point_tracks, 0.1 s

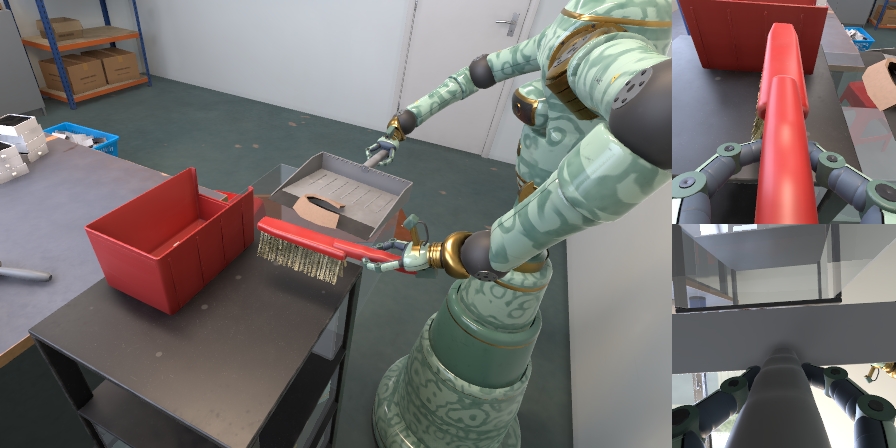R 97 -154 975, -50 70 -50, 86 35 -37, 15, tips 0 -14 94, 0 12 95. L 52 49 606, -86 4 51, 43 -50 75, 15, tips 0 13 94, 0 -13 94. Camera 720, 8 -81 -58
0: (394.7, 132.7, 1.035)
1: (367.9, 159.0, 0.981)
2: (380.5, 163.1, 0.968)
3: (0.000, -0.014, 0.094)
4: (0.000, 0.012, 0.095)
10: (446.6, 254.5, 0.544)
11: (372.6, 248.2, 0.619)
12: (364.4, 260.9, 0.592)
13: (0.000, 0.013, 0.094)
14: (0.000, -0.013, 0.094)

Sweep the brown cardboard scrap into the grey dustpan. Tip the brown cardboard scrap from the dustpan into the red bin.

0: (407.6, 119.8, 1.015)
1: (378.0, 142.9, 0.962)
2: (385.0, 145.6, 0.953)
3: (0.000, 0.018, 0.070)
4: (0.000, -0.027, 0.043)
10: (440.0, 278.0, 0.503)
11: (359.4, 270.9, 0.571)
12: (354.0, 279.3, 0.556)
13: (0.000, -0.017, 0.070)
14: (0.000, 0.028, 0.042)
